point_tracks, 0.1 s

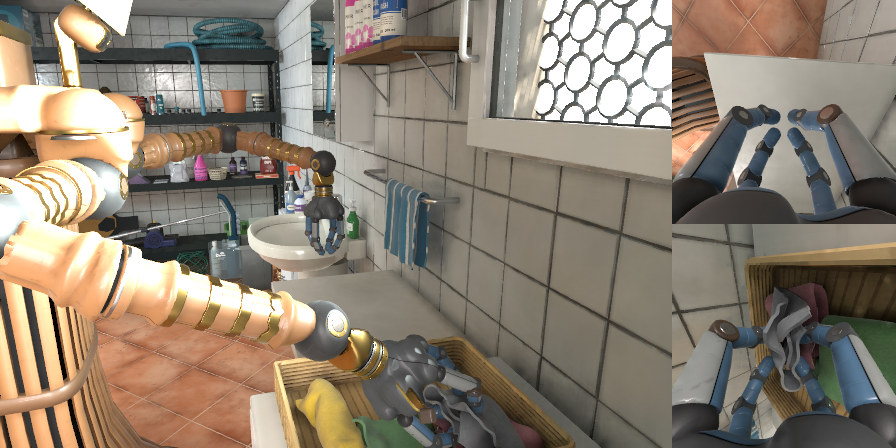R 193 294 772, 76 52 39, -62 41 67, 47, tips 0 -35 178, 33 1 178, 0 32 177, -32 -1 177. L -37 81 1600, 1 97 25, 46 -23 86, 23, tips 0 21 179, 21 0 179, -1 -21 179, -21 0 179. Base. Camera 611, -1 -97 -25
0: (402.5, 376.7, 0.726)
1: (472.3, 403.3, 0.750)
2: (439.1, 409.9, 0.795)
3: (0.000, -0.035, 0.178)
4: (0.033, 0.001, 0.178)
5: (0.000, 0.032, 0.177)
6: (-0.032, -0.001, 0.177)
10: (323.2, 212.0, 1.570)
11: (326.9, 245.5, 1.618)
12: (320.8, 249.0, 1.581)
13: (0.000, 0.021, 0.179)
14: (0.021, 0.000, 0.179)
15: (-0.001, -0.021, 0.179)
16: (-0.021, 0.000, 0.179)
base: (0.000, 0.000, 0.000)

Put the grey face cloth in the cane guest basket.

0: (403.0, 375.0, 0.726)
1: (478.4, 401.3, 0.743)
2: (433.8, 410.2, 0.802)
3: (0.000, -0.045, 0.179)
4: (0.046, 0.000, 0.179)
5: (-0.001, 0.044, 0.179)
6: (-0.045, 0.000, 0.179)
10: (323.2, 212.0, 1.570)
11: (326.9, 245.4, 1.618)
12: (320.7, 249.0, 1.581)
14: (0.020, 0.000, 0.179)
